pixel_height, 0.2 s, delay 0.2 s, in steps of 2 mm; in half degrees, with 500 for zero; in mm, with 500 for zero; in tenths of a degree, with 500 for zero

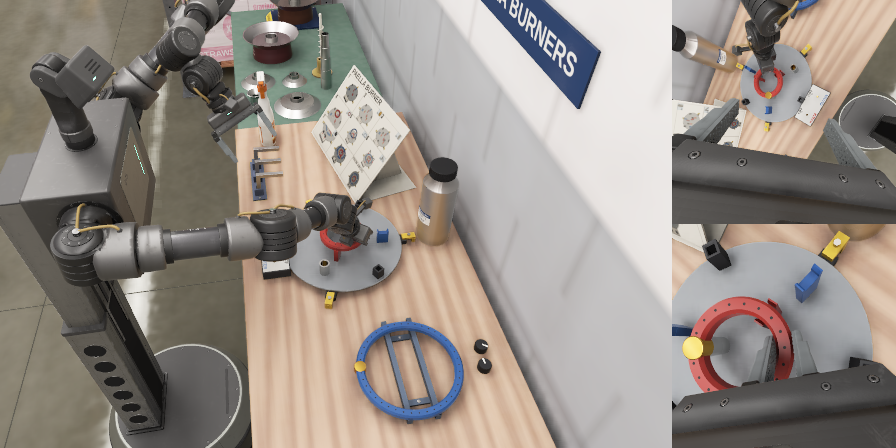R 55 1163 1086, 24 86 44, 87 1 -50, 22. L -222 810 1091, 48 87 -14, -83 40 -39, 110. Base. Camera 2138, -1 71 70, 100 1 0

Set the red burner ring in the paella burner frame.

R358238487499500499514 L252144664 B500500500
